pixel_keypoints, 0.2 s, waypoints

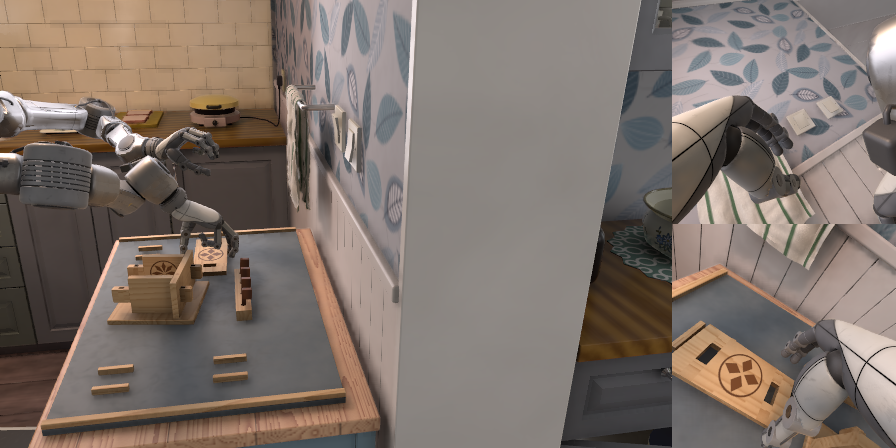R -306 66 1416, -2 89 46, 99 -5 14, 95, tips 10 -4 133, 26 106 135, 7 106 135, -11 44 71. L -307 -147 1426, 82 56 -13, -44 76 48, 34, tips 14 -26 134, 25 -76 135, 7 -75 135, -11 -44 71. Base. Camera 1467, 0 -93 -37

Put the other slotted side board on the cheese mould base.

R368473499346542499397538500t500500500i500499500m500499500r500500499 L334368499369419498375396500t500499500m500501500r500500499 B500500500
